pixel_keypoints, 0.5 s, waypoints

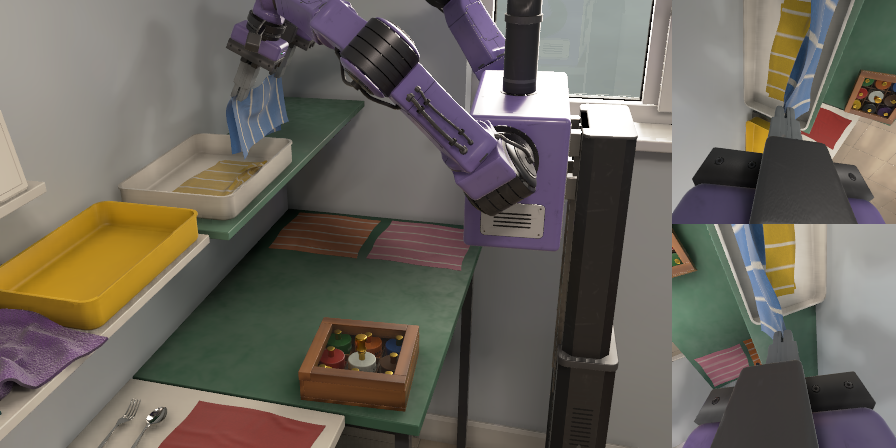R -121 -320 1621, -38 78 49, -88 -47 8, 2. L -179 -247 1461, -38 78 50, 87 48 -8, 2. Base. Camera 1709, -3 -91 -41

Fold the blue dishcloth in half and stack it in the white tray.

R413203501396281502389276501 L373230502354316502346309501 B500500500
